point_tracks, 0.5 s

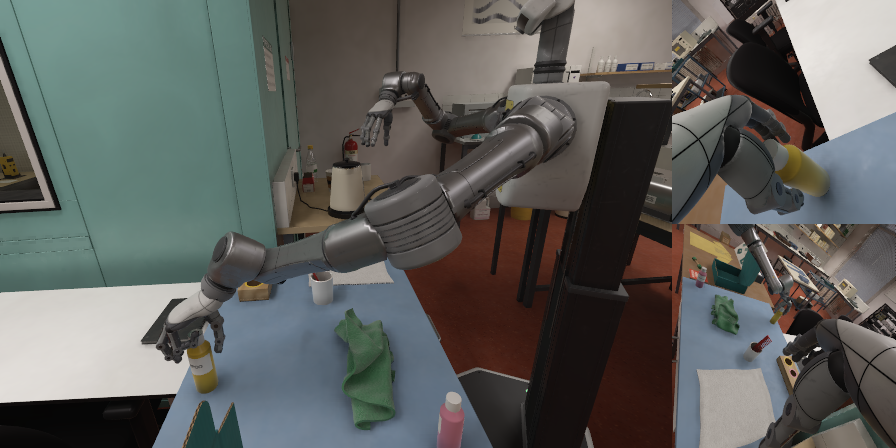R 151 -281 1168, -4 97 26, -59 19 -78, 104, tips 9 -10 133, 25 112 135, 6 113 135, -11 113 131. L -283 257 696, 4 93 36, 97 -13 20, 61, tips 12 -13 134, 25 -89 135, 7 -90 135, -11 -43 72. Base. Camera 1381, -4 -93 -36
0: (381.4, 104.8, 1.137)
1: (387.3, 141.6, 1.216)
2: (369.6, 141.5, 1.119)
3: (0.009, -0.010, 0.133)
4: (0.025, 0.112, 0.135)
5: (0.006, 0.113, 0.135)
6: (-0.011, 0.113, 0.131)
10: (185.5, 298.5, 0.652)
11: (217.9, 344.2, 0.704)
12: (176.5, 352.1, 0.687)
13: (0.012, -0.013, 0.134)
14: (0.025, -0.089, 0.135)
15: (0.007, -0.090, 0.135)
16: (-0.011, -0.043, 0.072)
base: (0.000, 0.000, 0.000)

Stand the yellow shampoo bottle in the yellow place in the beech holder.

0: (381.3, 104.7, 1.137)
1: (387.2, 141.5, 1.216)
2: (369.6, 141.4, 1.119)
10: (185.4, 298.6, 0.652)
11: (214.0, 345.1, 0.702)
12: (180.3, 351.5, 0.689)
13: (0.014, -0.020, 0.134)
14: (0.025, -0.080, 0.135)
15: (0.007, -0.081, 0.135)
base: (0.000, 0.000, -0.001)
